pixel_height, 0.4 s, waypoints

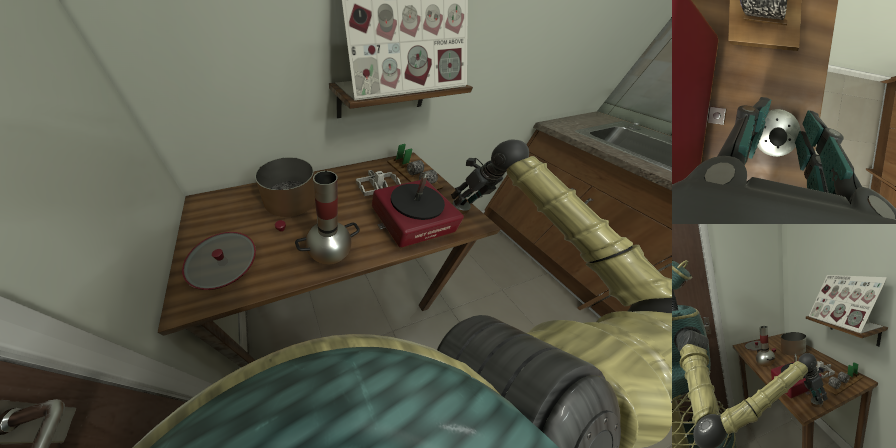R 484 556 664, -6 94 33, 98 0 19, 45. Camera 602, -1 73 69, 100 1 0

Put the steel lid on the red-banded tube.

R463196049500500499465
